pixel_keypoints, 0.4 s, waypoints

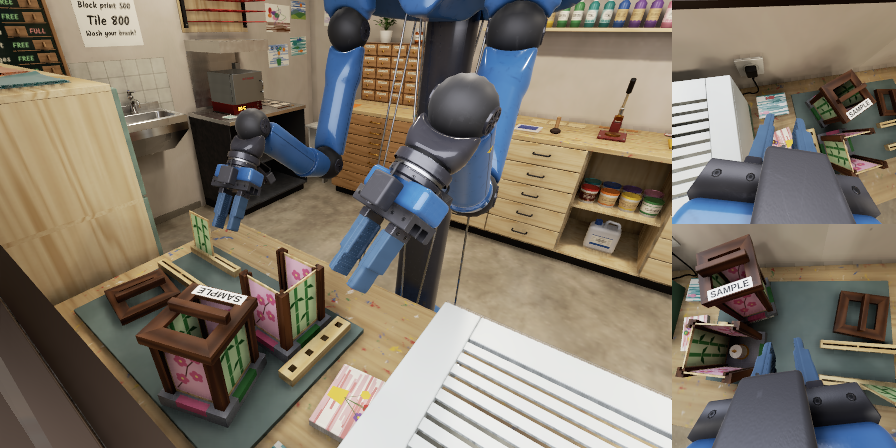R -234 -1 754, -23 97 -12, -91 -17 37, 28. L 19 56 415, -55 83 8, -52 -42 74, 28. Base. Camera 590, 0 -87 -49

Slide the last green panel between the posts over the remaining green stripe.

R406410531385486547378475566 L573442500 B500500500
